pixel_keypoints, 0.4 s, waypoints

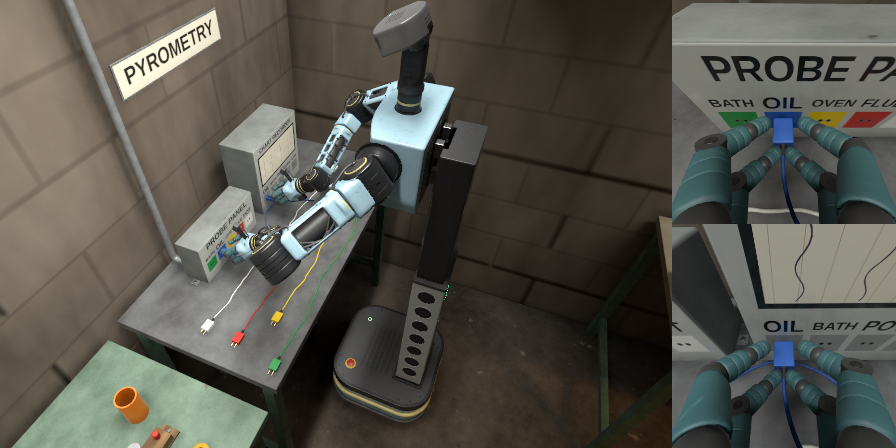R -226 -108 1625, -74 20 64, 39 -65 66, 26, tips 19 -21 131, 19 21 131, -19 9 133, -19 -9 133. L -346 88 1427, -74 19 65, 40 -64 65, 26, tips 19 21 131, 19 -21 131, -19 -9 132, -19 8 132. Base. Camera 1988, -1 -71 -70

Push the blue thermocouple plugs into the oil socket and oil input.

R462445501436464499443450503t500500500i500500500m500495493r500505493 L418532500400532500392546500t500500500i500500500m500513493r500491493
